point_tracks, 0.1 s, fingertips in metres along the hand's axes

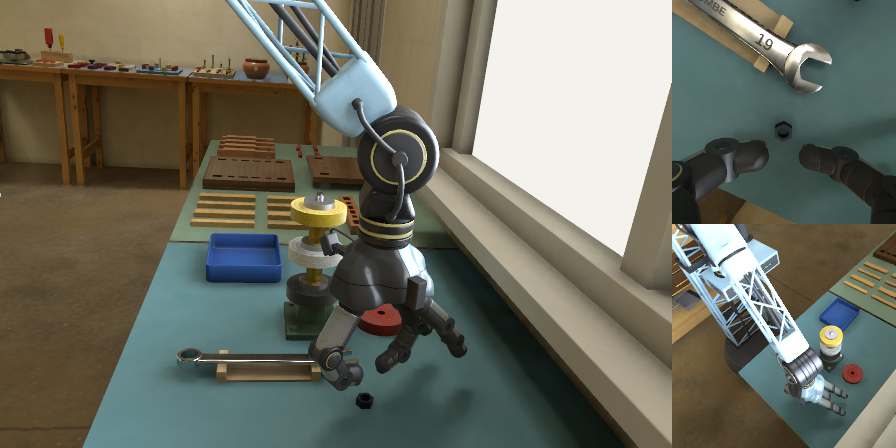R 39 181 673, -8 93 35, 80 -15 58, 25, tips 0 -25 158, 30 125 157, 0 23 160, -30 125 156. Camera 441, 8 -94 -34
0: (378.3, 284.2, 0.631)
1: (353.2, 379.3, 0.659)
2: (381.7, 367.7, 0.686)
3 thumb: (0.000, -0.025, 0.158)
4 index: (0.030, 0.125, 0.157)
5 middle: (0.000, 0.023, 0.160)
6 ring: (-0.030, 0.125, 0.156)

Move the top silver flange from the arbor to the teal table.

0: (379.0, 277.1, 0.629)
1: (353.7, 372.8, 0.657)
2: (382.4, 361.4, 0.684)
3 thumb: (0.000, -0.026, 0.158)
5 middle: (0.000, 0.024, 0.160)
6 ring: (-0.030, 0.124, 0.157)
